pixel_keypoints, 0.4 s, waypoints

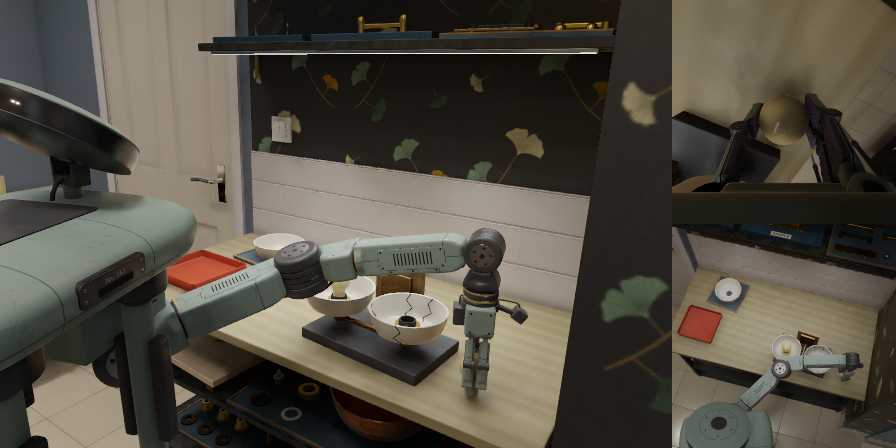R 265 282 1014, -1 96 29, -20 28 -94, 51. Base. Camera 1455, 1 -96 -29

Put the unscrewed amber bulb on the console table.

R641638502635709500636736505 B500500500
